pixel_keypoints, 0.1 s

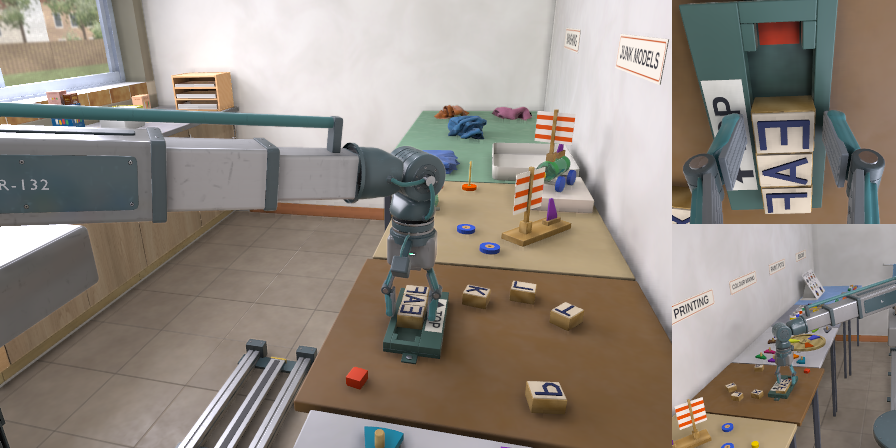R 122 137 823, 4 93 37, -96 -6 27, 54. Camera 1152, -4 -93 -36

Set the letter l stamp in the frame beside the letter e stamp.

R575512495599618494550610496
